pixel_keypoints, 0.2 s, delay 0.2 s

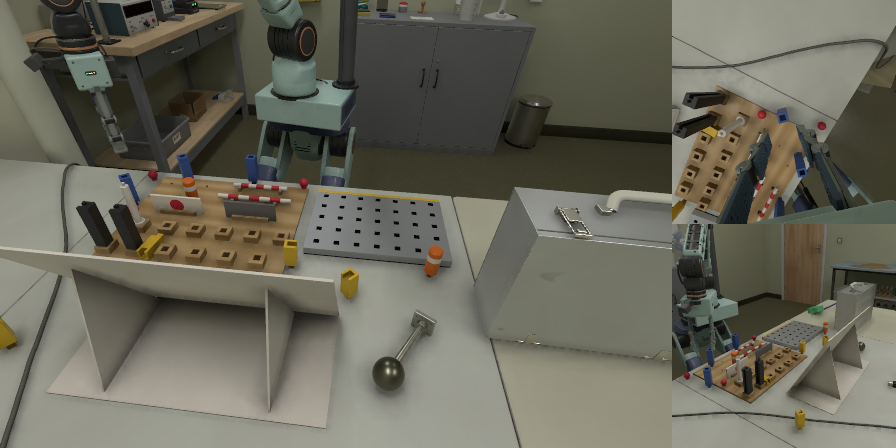R -497 -193 780, -3 78 63, -59 -52 62, 46. Base. Camera 533, 3 -78 -63

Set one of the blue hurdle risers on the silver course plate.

R265319536288405533283388532
